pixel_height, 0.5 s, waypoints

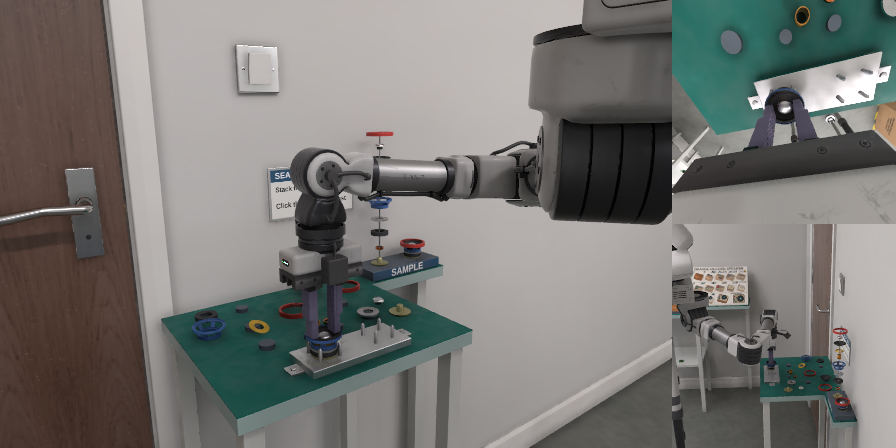R -24 298 647, 0 100 0, 83 0 55, 26. Base. Camera 354, 0 22 98, 100 2 0

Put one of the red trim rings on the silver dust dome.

R315307071500500500540 B500500500
